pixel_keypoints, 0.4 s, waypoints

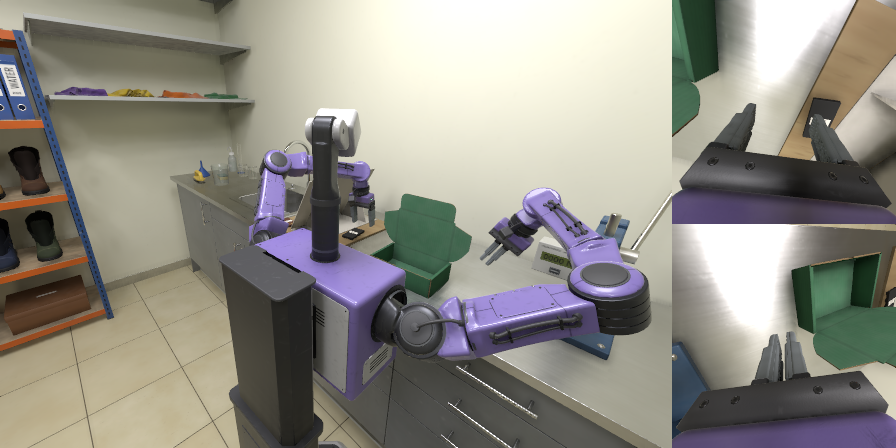R 447 101 883, -35 69 63, -65 -66 38, 10. L 114 -13 1254, 10 89 44, -78 -20 59, 74. Base. Camera 579, 2 -93 -37

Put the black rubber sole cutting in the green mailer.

R680508499656556497644542501 L519444578509480566528486574
